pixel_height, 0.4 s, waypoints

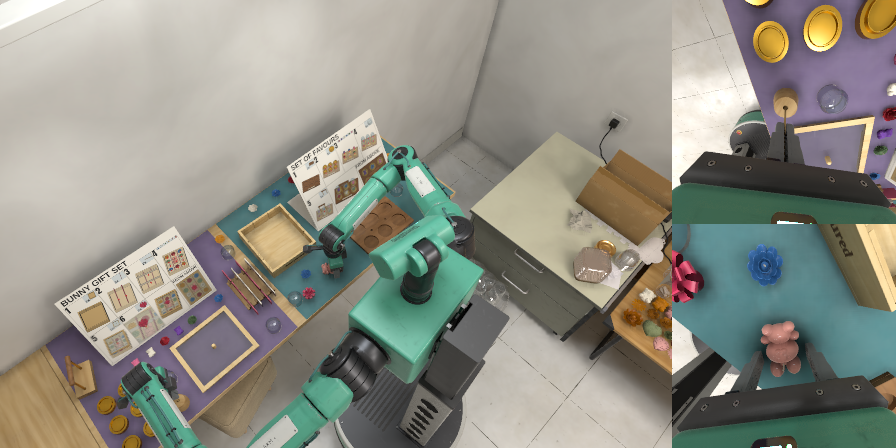R -42 1614 842, 2 100 -1, -21 1 98, 62. L -529 1526 364, 14 99 4, -35 1 94, 2. Base. Camera 1630, -2 84 54, 100 2 0

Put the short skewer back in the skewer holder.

R334266017500500500500 L173394104500500500498 B500500500
